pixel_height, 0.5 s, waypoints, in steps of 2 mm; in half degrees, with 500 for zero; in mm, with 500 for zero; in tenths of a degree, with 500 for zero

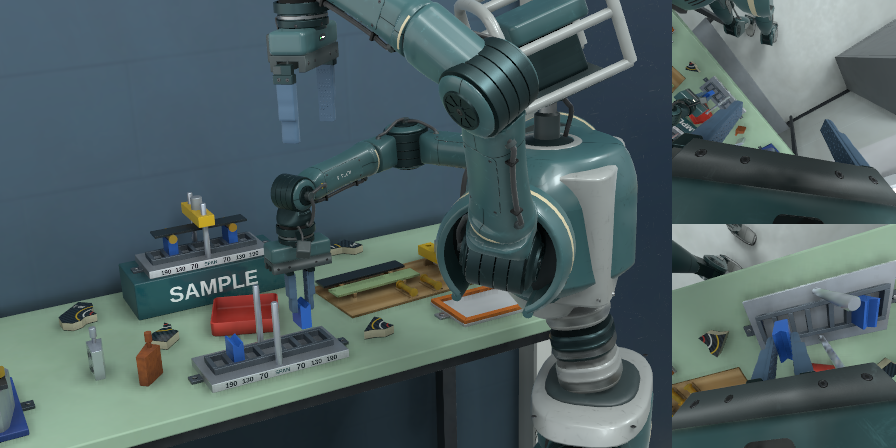R -103 688 1598, 0 100 -1, -91 0 -41, 20. L -49 267 1196, 0 100 0, -36 0 -93, 110. Base. Camera 1688, -2 32 95, 100 6 0

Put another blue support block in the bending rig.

R300313489500499500480 L309121710 B500500500
